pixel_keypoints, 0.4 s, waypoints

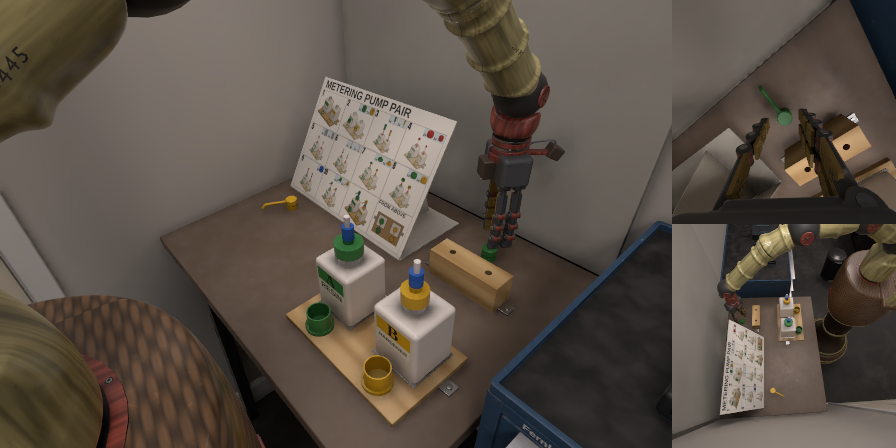R 315 11 852, 7 80 59, 6 59 -81, 48. Base. Camera 610, -8 -80 -59

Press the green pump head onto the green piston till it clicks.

R663440511649501510661532510 B500500500
